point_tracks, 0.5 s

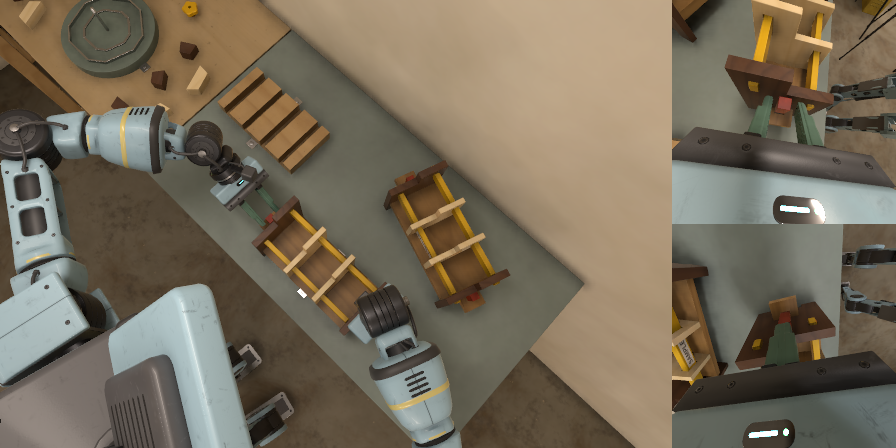R 76 190 984, -1 22 97, -70 70 -16, 0. L -153 -22 1047, 51 65 56, -71 69 -16, 32. Base. Camera 1137, 0 -23 -97
0: (376.7, 312.2, 0.867)
1: (374.7, 311.0, 0.986)
2: (368.1, 318.1, 0.982)
10: (231.6, 174.3, 0.980)
11: (257.1, 221.0, 1.043)
12: (274.3, 204.9, 1.052)
base: (0.000, 0.000, 0.000)

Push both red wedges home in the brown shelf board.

0: (376.7, 312.3, 0.867)
1: (374.8, 311.0, 0.986)
2: (368.0, 318.2, 0.982)
10: (236.1, 177.6, 0.943)
11: (256.1, 220.5, 1.029)
12: (273.6, 204.2, 1.037)
